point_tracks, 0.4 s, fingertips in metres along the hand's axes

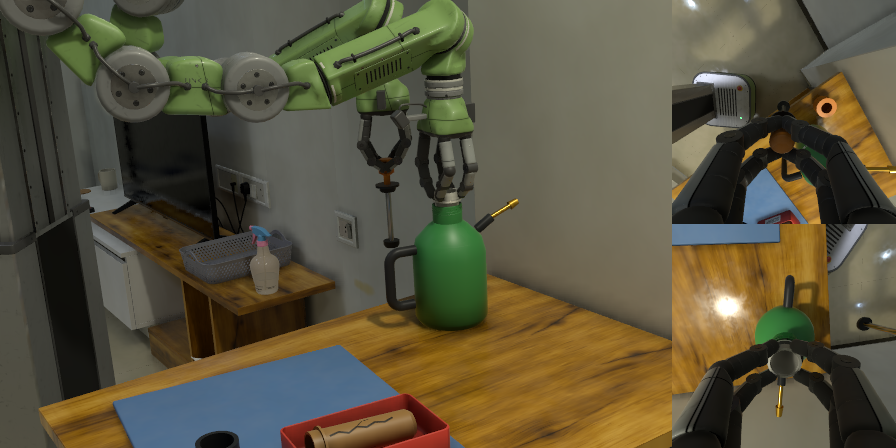R 176 -55 1449, 5 96 27, -41 -23 89, 11, tips 19 -12 146, 18 15 146, -18 17 146, -18 -16 146. L 90 -107 1598, 8 96 27, 99 -5 -12, 0, tips 19 2 146, 18 -7 146, -18 -7 144, -18 3 144. Base. Camera 580, -8 -96 -27
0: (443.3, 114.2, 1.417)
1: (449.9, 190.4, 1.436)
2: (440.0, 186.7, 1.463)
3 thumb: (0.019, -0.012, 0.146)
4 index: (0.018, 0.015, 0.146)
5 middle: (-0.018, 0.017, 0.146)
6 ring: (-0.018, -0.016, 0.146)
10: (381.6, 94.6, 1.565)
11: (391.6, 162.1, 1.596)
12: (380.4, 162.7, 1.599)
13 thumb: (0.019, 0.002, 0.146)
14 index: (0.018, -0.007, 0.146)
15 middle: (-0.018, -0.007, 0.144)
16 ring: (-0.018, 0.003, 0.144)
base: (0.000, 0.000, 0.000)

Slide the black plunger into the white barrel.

0: (443.6, 118.9, 1.419)
1: (448.6, 194.3, 1.443)
2: (442.2, 191.8, 1.460)
3 thumb: (0.017, 0.005, 0.138)
4 index: (0.020, -0.011, 0.133)
5 middle: (-0.016, -0.008, 0.135)
6 ring: (-0.016, 0.008, 0.135)
10: (381.4, 94.5, 1.565)
11: (391.5, 162.0, 1.596)
12: (380.2, 162.6, 1.599)
13 thumb: (0.018, -0.020, 0.131)
14 index: (0.018, 0.027, 0.123)
15 middle: (-0.018, 0.022, 0.125)
16 ring: (-0.018, -0.026, 0.124)
